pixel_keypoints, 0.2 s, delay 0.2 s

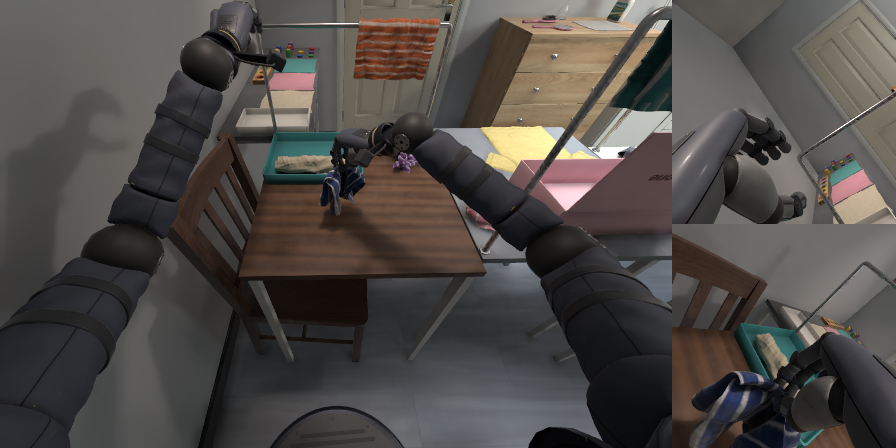R 14 -143 657, -23 46 86, -66 -72 21, 0, tips 16 44 122, 21 58 125, 4 56 125, -13 52 122, -27 54 110. L -171 -389 566, 4 -24 97, -2 97 24, 45, tips 15 -17 124, 21 -77 125, 4 -77 125, -12 -78 122, -28 -79 109. Base. Head -4 48. Camera 1346, 0 -67 -74

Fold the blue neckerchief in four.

R513347539505403540502394542t501512495i500490496m501496498r500500500l500500500 L397187500421258502420202499t500500500i500500500m500500500r500500500l500500500 B500500500
